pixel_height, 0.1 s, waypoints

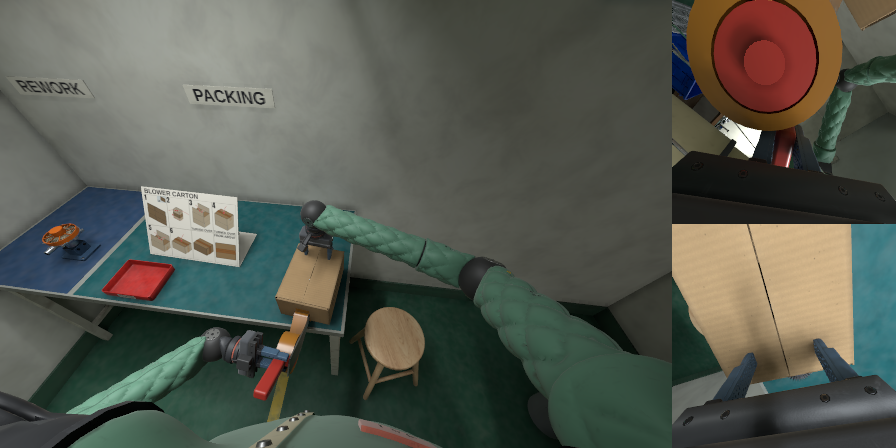R -67 740 556, 0 100 0, -97 0 24, 79. L -141 739 189, 98 1 -22, 13 -83 55, 22. Base. Head 5 46. Camera 877, 0 72 69, 100 0 0

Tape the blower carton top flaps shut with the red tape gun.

R317254131500500500501 L280346216483500504478 B500500500 E501500
